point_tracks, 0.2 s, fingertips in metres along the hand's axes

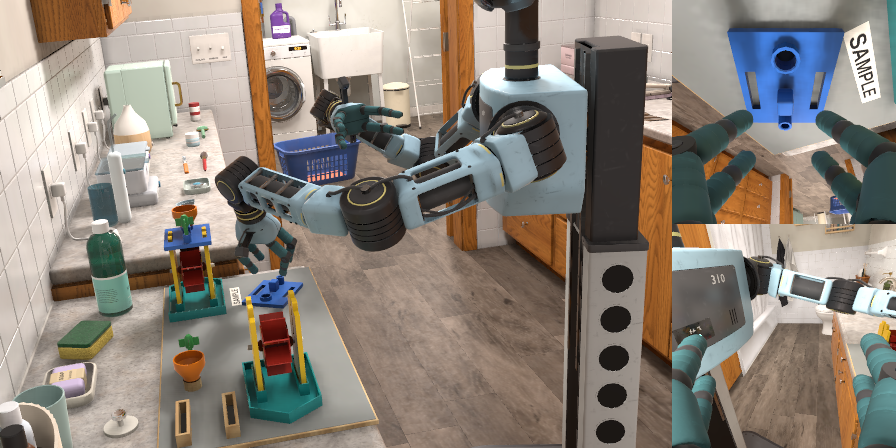R 70 -197 1573, 40 34 -85, -91 26 -33, 112, tips 19 -66 131, 19 66 131, -19 66 131, -19 -66 131. L -131 77 1522, 20 72 67, -94 -4 33, 46, tips 19 31 131, 19 -31 131, -19 -31 131, -19 31 131. Camera 644, -8 -94 -33
0: (345.0, 116.1, 1.675)
1: (396.7, 121.7, 1.595)
2: (340.2, 135.6, 1.552)
3 thumb: (0.019, -0.066, 0.131)
4 index: (0.019, 0.066, 0.131)
5 middle: (-0.019, 0.066, 0.131)
6 ring: (-0.019, -0.066, 0.131)
10: (253.5, 218.6, 1.442)
11: (255.0, 260.5, 1.533)
12: (285.0, 262.4, 1.512)
13 thumb: (0.019, 0.031, 0.131)
14 index: (0.019, -0.031, 0.131)
15 middle: (-0.019, -0.031, 0.131)
16 ring: (-0.019, 0.031, 0.131)

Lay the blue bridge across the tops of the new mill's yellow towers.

0: (345.0, 116.0, 1.675)
1: (396.8, 121.7, 1.595)
2: (340.2, 135.6, 1.551)
10: (254.2, 220.1, 1.446)
11: (255.4, 261.6, 1.537)
12: (285.6, 263.4, 1.516)
